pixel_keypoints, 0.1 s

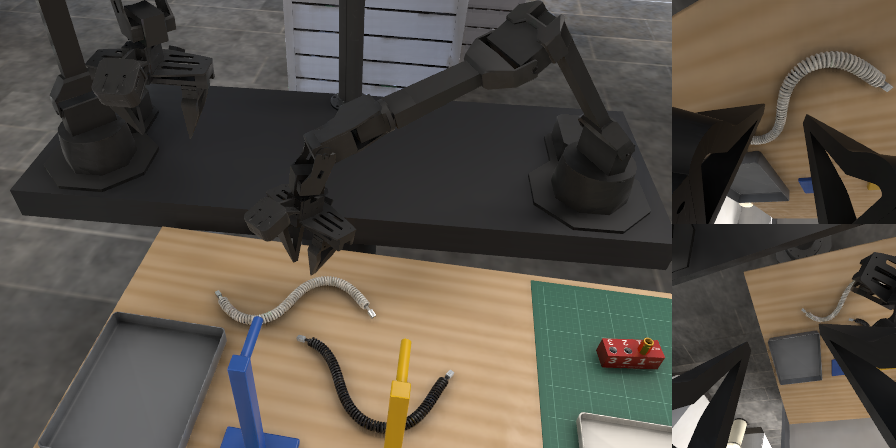R -232 -129 794, -2 73 69, 99 9 -7, 66. L -51 61 915, -14 81 57, 73 47 -50, 38. Camera 740, 0 -73 -68

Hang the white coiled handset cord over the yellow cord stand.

R312234500299353500360361500 L476470509480577508454549508
